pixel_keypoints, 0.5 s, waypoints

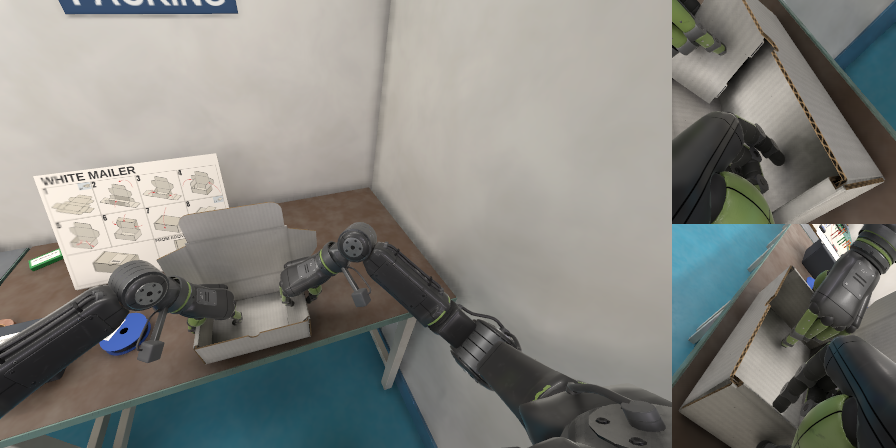R -91 179 600, -19 65 74, -95 7 -31, 18, tips 15 18 124, 16 59 125, 6 43 70, -10 41 62, -21 40 56. L -269 230 590, -27 65 71, -91 6 -40, 46, tips 14 -3 124, 14 -84 125, 6 -44 73, -10 -40 65, -21 -39 59. Base. Head -18 40. Camera 1429, 0 -77 -64

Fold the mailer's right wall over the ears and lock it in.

R467576507466613501457616510t500508499i501492498m500500502r500500500l500500501 L380621517367659512395650509t501497500i501496500m500500499r500500499l500500500
